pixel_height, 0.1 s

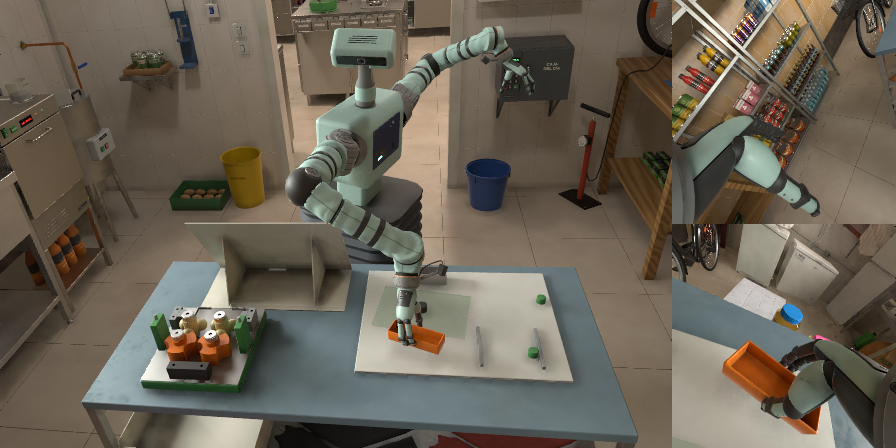R 112 928 972, 24 97 0, -49 12 -86, 41, tips 13 13 104, 20 66 105, 5 67 105. L 577 673 1873, 0 100 0, -86 0 51, 81, tips 13 10 103, 18 -89 104, 3 -89 105. Base. Camera 1003, -5 53 85, 100 9 0

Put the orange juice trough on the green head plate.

R411329080500519500485t502527492i499486497m500485496 L515091330t500500500 B500500500
